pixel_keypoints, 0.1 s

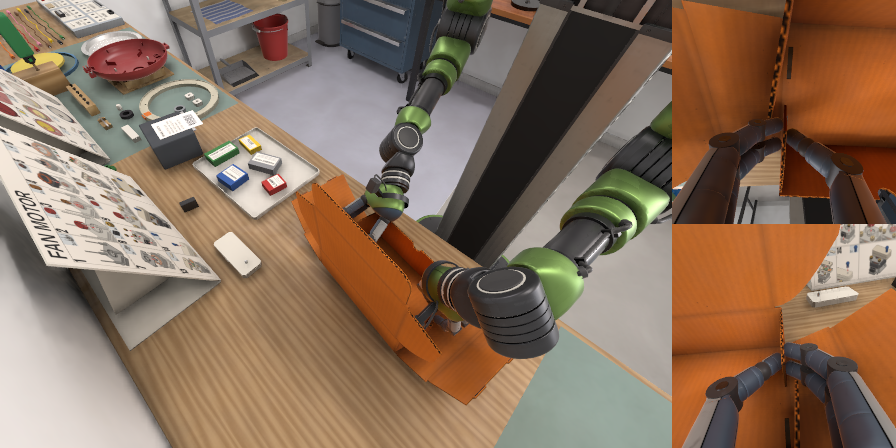R 18 31 654, -72 69 7, -59 -66 46, 0, tips 0 -8 144, 12 7 145, -12 6 146. L 187 157 568, 16 49 86, -56 -67 49, 1, tips 0 9 145, 12 -9 147, -12 -9 145. Base. Camera 1391, 1 -59 -80

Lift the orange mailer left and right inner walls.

R549465513513530508505517513t500519489i500485493m500484492 L610597503594617507606638498t500509500i500491500m500491501 B500500500
